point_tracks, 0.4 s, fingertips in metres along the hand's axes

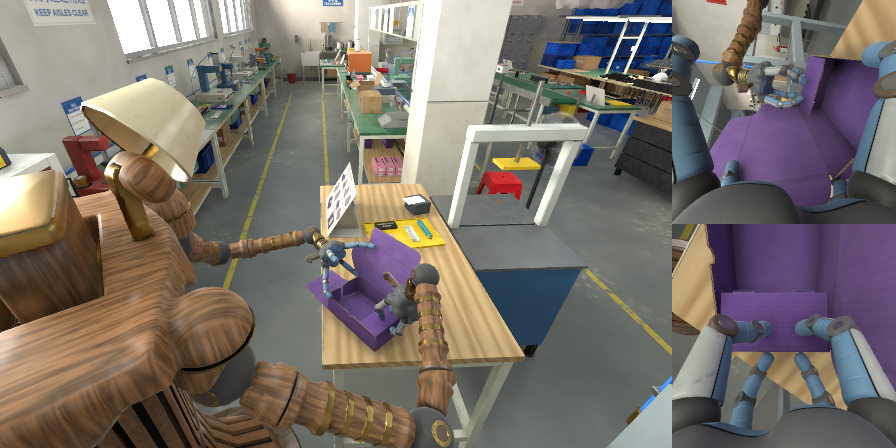R 208 344 1171, -21 66 72, 97 22 8, 54, tips 0 -37 179, 37 -1 179, 0 37 179, -37 0 179. L 64 192 1267, 60 50 -62, -66 75 -3, 195, tips 0 126 165, 133 0 165, 1 -130 167, -139 -2 161. Base. Camera 1019, 0 -84 -54
0: (404.4, 301.9, 1.084)
1: (382.5, 315.9, 1.168)
2: (402.2, 320.0, 1.173)
3 thumb: (0.000, -0.037, 0.179)
4 index: (0.037, -0.001, 0.179)
5 middle: (0.000, 0.037, 0.179)
6 ring: (-0.037, 0.000, 0.179)
10: (333.0, 254.7, 1.342)
11: (333.3, 292.8, 1.264)
12: (369.3, 251.1, 1.271)
13 thumb: (0.000, 0.126, 0.165)
14 index: (0.133, 0.000, 0.165)
15 middle: (0.001, -0.130, 0.167)
16 ring: (-0.139, -0.002, 0.161)
base: (0.000, 0.000, 0.000)

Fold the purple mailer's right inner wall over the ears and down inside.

0: (397.3, 298.0, 1.111)
1: (381.7, 318.7, 1.184)
2: (402.0, 320.9, 1.181)
4 index: (0.040, 0.000, 0.180)
5 middle: (0.000, 0.036, 0.179)
10: (333.0, 256.5, 1.343)
11: (334.5, 294.8, 1.267)
12: (368.8, 251.8, 1.269)
13 thumb: (0.000, 0.133, 0.161)
14 index: (0.132, 0.000, 0.166)
15 middle: (0.000, -0.131, 0.166)
16 ring: (-0.132, 0.000, 0.166)
